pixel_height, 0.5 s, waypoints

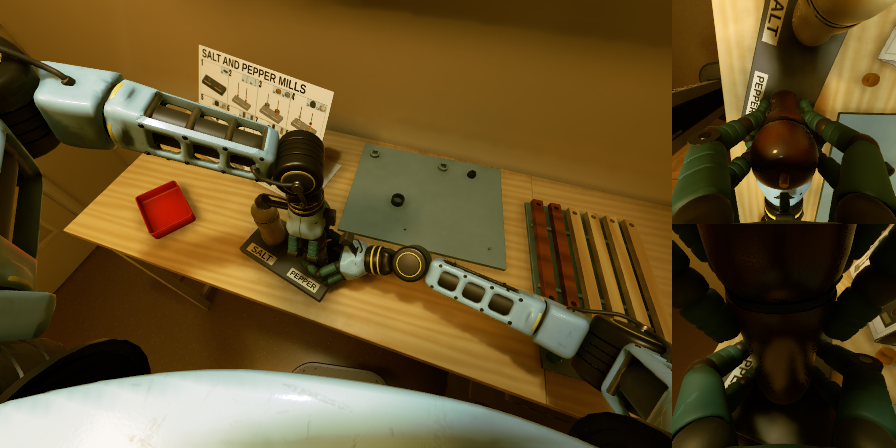R -52 553 263, -89 38 24, 26 0 97, 38, tips 19 -28 130, 19 27 130, -19 31 131, -19 -31 131. L -48 482 261, 0 100 0, 26 0 97, 35, tips 19 26 130, 19 -25 131, -19 -26 131, -19 27 131. Base. Camera 608, 0 84 53, 100 0 0

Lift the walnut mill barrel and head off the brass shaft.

R313256053500500500501t500498500i500502500m500502500r500498500 L311239134500500500485t499487496i500521493m500522492r500477492 B500500500
